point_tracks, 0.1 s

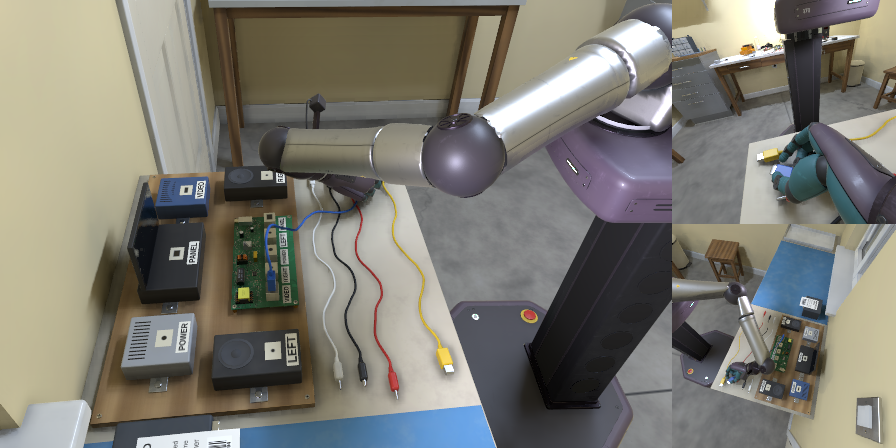R 62 -96 1049, 22 8 97, 94 26 -23, 6, tips 16 32 123, 16 63 124, 7 43 72, -10 40 64, -21 39 58. Base. Camera 656, 3 -74 -68
0: (354.8, 165.3, 0.932)
1: (359.2, 174.7, 1.052)
2: (371.5, 177.7, 1.046)
3: (0.016, 0.032, 0.123)
4: (0.016, 0.063, 0.124)
5: (0.007, 0.043, 0.072)
6: (-0.010, 0.040, 0.064)
7: (-0.021, 0.039, 0.058)
base: (0.000, 0.000, 0.000)

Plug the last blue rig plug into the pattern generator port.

0: (353.8, 171.0, 0.933)
1: (355.8, 179.1, 1.054)
2: (372.4, 183.1, 1.046)
3: (0.015, 0.025, 0.124)
4: (0.015, 0.068, 0.125)
5: (0.007, 0.044, 0.074)
6: (-0.010, 0.040, 0.066)
7: (-0.022, 0.039, 0.060)
